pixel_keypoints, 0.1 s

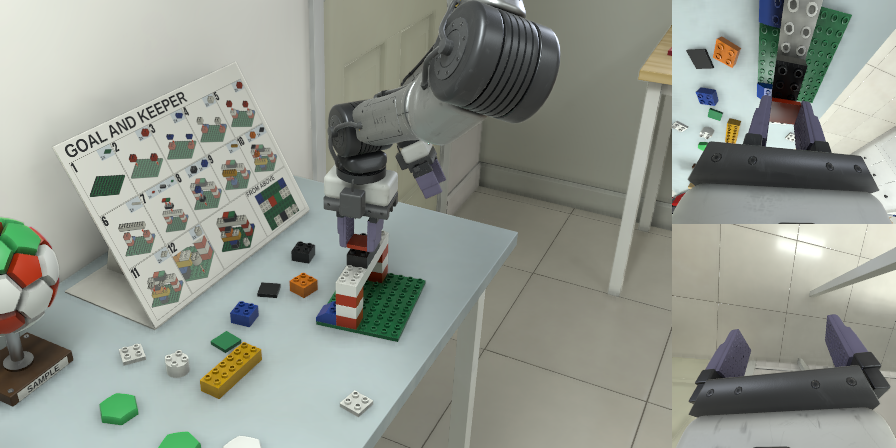R 212 -86 1756, 44 88 18, -20 29 -93, 94. L 36 18 1190, 1 87 50, 94 17 -30, 31. Base. Camera 1492, -1 -87 -50

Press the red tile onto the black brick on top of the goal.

R573365500 L524407500530519504517515496 B500500500
